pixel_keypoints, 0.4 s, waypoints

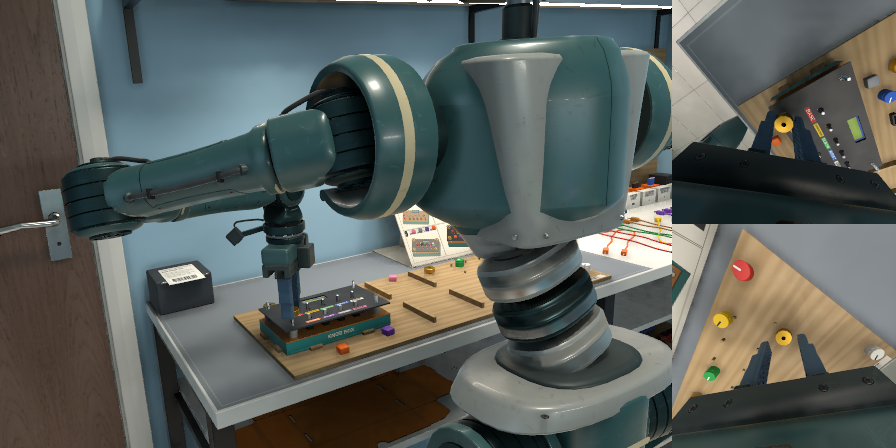R 450 52 1352, 5 97 24, 97 1 -25, 38. L -77 144 952, 6 97 23, 24 -24 94, 25. Base. Camera 448, -6 -97 -24

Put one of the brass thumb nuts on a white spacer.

R684458500 L449533503457630491453637515 B500500500
